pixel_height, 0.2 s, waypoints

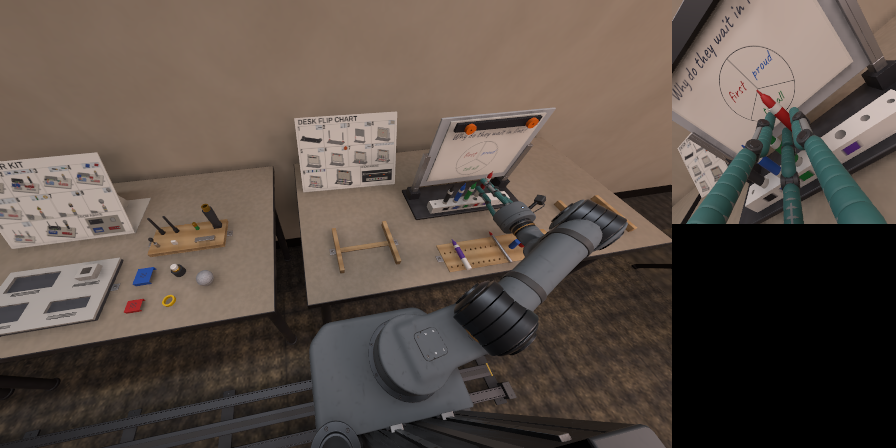R 563 604 648, -18 4 98, 98 1 18, 26. Base. Camera 733, 0 79 61, 100 0 0

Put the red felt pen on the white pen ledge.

R482186122500500500492
